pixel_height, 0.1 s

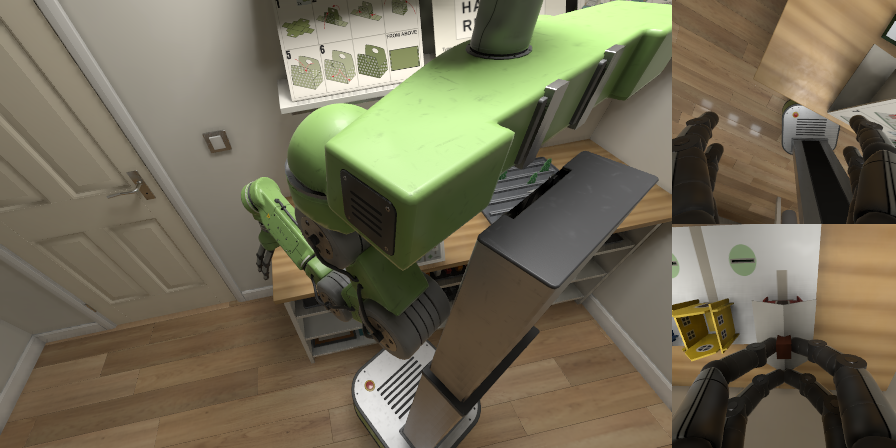R -120 804 943, -1 100 8, -97 0 -23, 8, tips 19 -12 146, 18 13 146, -18 5 145, -18 -6 145. L -226 714 544, 0 100 0, 80 0 60, 126, tips 18 74 147, 18 -74 147, -18 -74 147, -18 74 147. Base. Camera 932, -7 73 68, 100 10 0

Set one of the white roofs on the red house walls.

R325192124500500501492t500513494i500481491m500483491r500517491 L284258218 B500500500
